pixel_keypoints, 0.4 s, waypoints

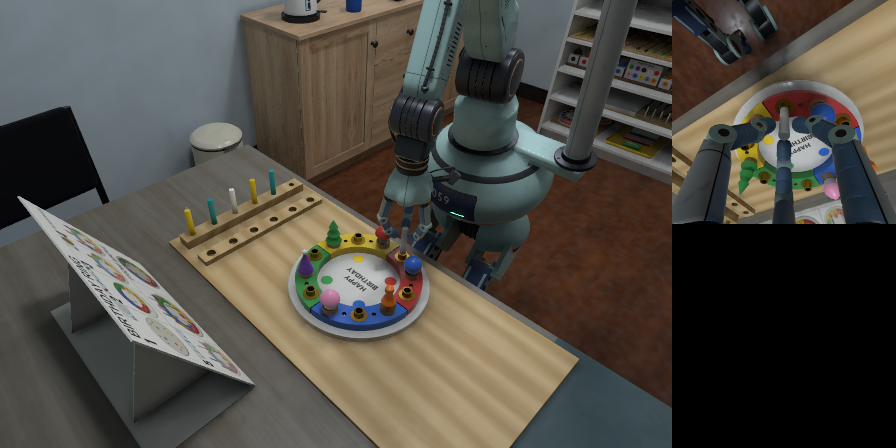R 138 13 981, 0 78 63, -29 60 -74, 23, tips 0 -20 146, 17 10 146, -17 10 147. Base. Camera 744, 0 -78 -63

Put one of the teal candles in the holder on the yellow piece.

R543381506542450503538466508t500500500i500500500m500500500 B500500500
